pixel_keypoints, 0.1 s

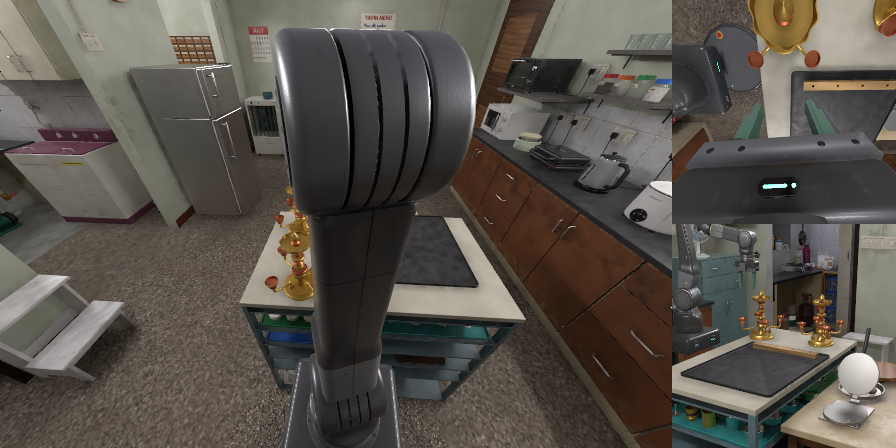R -5 -2 633, 0 79 61, -1 -61 79, 60. Base. Camera 679, 0 -79 -61

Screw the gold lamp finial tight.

done
